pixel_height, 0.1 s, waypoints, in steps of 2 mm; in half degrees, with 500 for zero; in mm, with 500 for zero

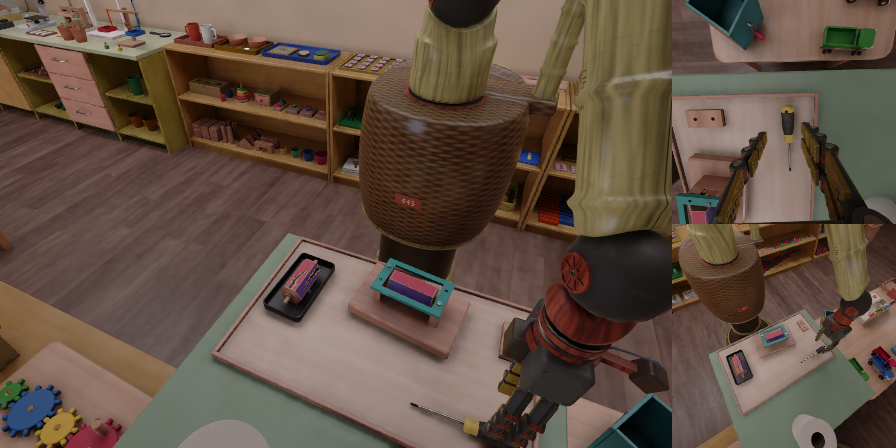R 229 513 221, -3 100 3, -39 1 -92, 55. Camera 1312, 0 65 76, 100 0 0

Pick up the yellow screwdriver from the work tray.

R510414397498499500495
